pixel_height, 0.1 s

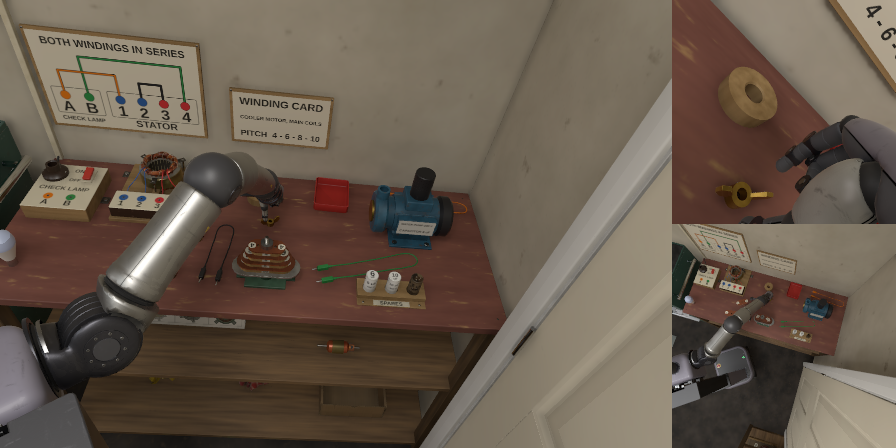R -79 860 885, 0 100 0, 18 0 98, 27, tips 13 12 105, 12 67 106, 5 36 62, -9 34 55. Base. Camera 921, 8 71 70, 99 -12 0

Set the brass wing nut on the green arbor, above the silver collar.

R269210053500500500493t500503500i500496499m500500500r500500500 B500500500
